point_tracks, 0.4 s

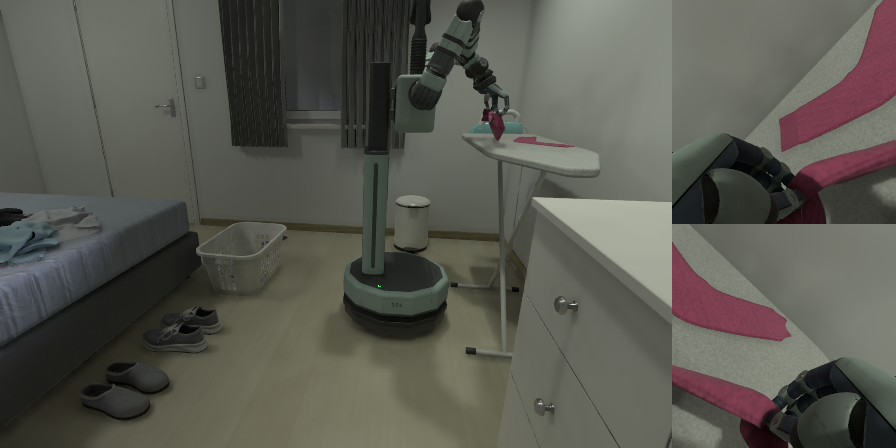R 662 -454 1540, -4 94 34, 90 18 -39, 0, tips 14 45 102, 18 57 104, 3 53 105, -11 52 102. L 728 -540 1788, -5 95 31, -100 -5 1, 0, tips 14 -43 103, 18 -56 105, 3 -53 105, -11 -51 102. Base. Camera 1066, 0 -95 -32
0: (501.6, 81.4, 1.499)
1: (493.3, 112.4, 1.543)
2: (498.5, 112.8, 1.536)
3: (0.014, 0.045, 0.102)
4: (0.018, 0.057, 0.104)
5: (0.003, 0.053, 0.105)
6: (-0.011, 0.052, 0.102)
10: (491.8, 83.3, 1.751)
11: (485.2, 110.0, 1.788)
12: (489.4, 110.2, 1.788)
13: (0.014, -0.043, 0.103)
14: (0.018, -0.056, 0.105)
15: (0.003, -0.053, 0.105)
16: (-0.011, -0.051, 0.102)
base: (0.000, 0.000, 0.000)

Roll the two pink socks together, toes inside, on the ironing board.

0: (508.3, 71.9, 1.450)
1: (498.2, 104.0, 1.493)
2: (503.4, 104.5, 1.491)
3: (0.014, 0.053, 0.097)
4: (0.018, 0.052, 0.103)
5: (0.003, 0.050, 0.104)
10: (486.6, 75.3, 1.707)
11: (478.6, 102.5, 1.746)
12: (483.0, 103.0, 1.745)
13: (0.015, -0.054, 0.097)
14: (0.017, -0.051, 0.103)
15: (0.003, -0.048, 0.103)
